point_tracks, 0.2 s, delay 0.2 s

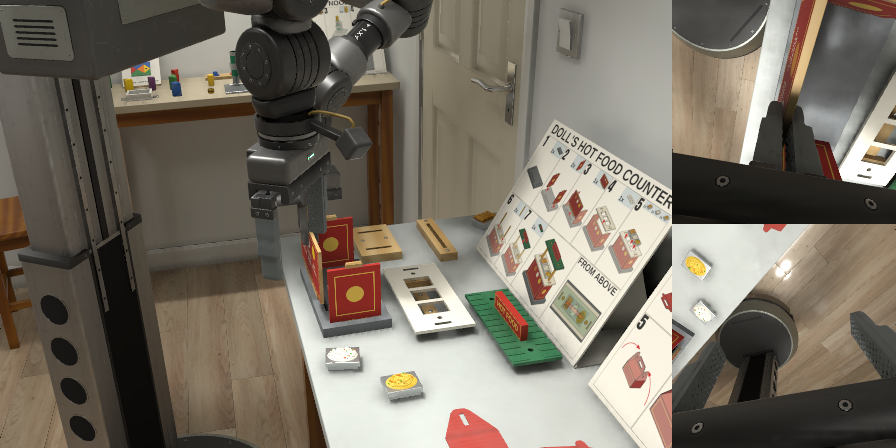R -45 22 818, 4 91 42, -38 40 -83, 110. L -46 22 1274, 4 91 42, 98 -12 18, 5. Base. Camera 691, -4 -91 -42
0: (288.1, 141.0, 0.768)
1: (318.2, 219.8, 0.872)
2: (269.3, 269.3, 0.764)
10: (304.9, 171.2, 1.223)
11: (316.0, 234.5, 1.276)
12: (301.8, 236.4, 1.272)
base: (0.000, 0.000, 0.000)

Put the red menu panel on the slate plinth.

0: (287.6, 141.4, 0.767)
1: (317.7, 220.1, 0.872)
2: (268.7, 269.7, 0.763)
10: (305.0, 181.0, 1.232)
11: (314.8, 243.8, 1.284)
12: (303.4, 245.3, 1.280)
